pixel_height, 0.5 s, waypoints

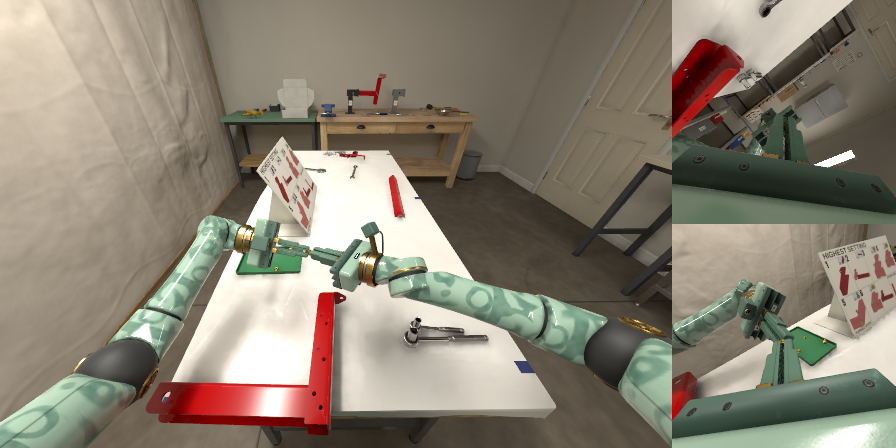R -44 356 387, -85 17 50, 51 -2 86, 4. L -77 364 404, 98 18 -9, 20 -75 63, 5. Base. Head 0 35. Camera 531, 0 57 82, 100 0 0

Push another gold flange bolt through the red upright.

R314252175499499500503 L303250167500500500495 B500500500
